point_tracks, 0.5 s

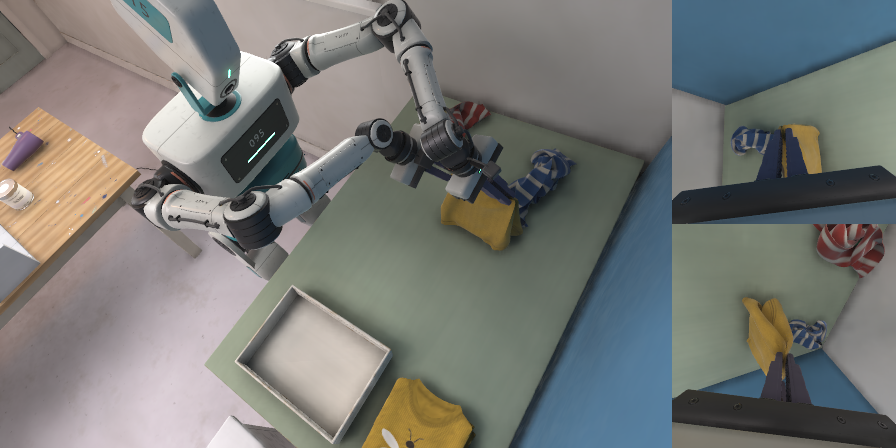R 288 -111 942, 82 27 51, 40 -90 -17, 7. L 381 -61 893, 72 36 59, -47 88 3, 8. Base. Camera 1004, -20 -49 -85
0: (421.0, 158.4, 0.881)
1: (454.3, 181.5, 0.945)
2: (459.5, 171.0, 0.940)
10: (478.0, 172.4, 0.822)
11: (502.1, 201.1, 0.893)
12: (508.0, 190.3, 0.892)
base: (0.000, 0.000, 0.000)

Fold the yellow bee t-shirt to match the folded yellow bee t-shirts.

0: (415.2, 183.7, 0.873)
1: (449.3, 205.3, 0.936)
2: (454.6, 194.5, 0.932)
10: (473.3, 197.5, 0.813)
11: (497.4, 226.2, 0.884)
12: (503.5, 215.1, 0.884)
